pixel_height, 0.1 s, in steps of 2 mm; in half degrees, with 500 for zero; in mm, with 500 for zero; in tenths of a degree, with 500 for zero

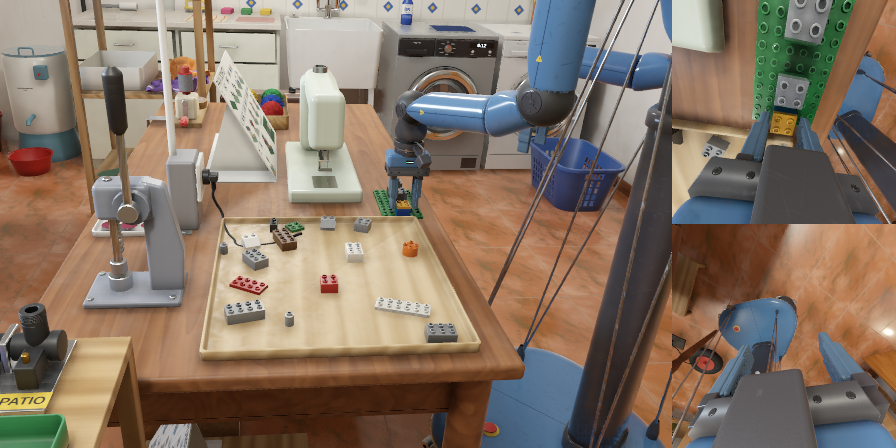R 528 472 1511, 0 100 0, 65 0 76, 94. L 178 557 1293, 0 100 0, 100 0 8, 41. Base. Camera 1353, 2 43 90, 100 -4 0

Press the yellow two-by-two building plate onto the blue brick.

R531142441 L402200399500500500505 B500500500
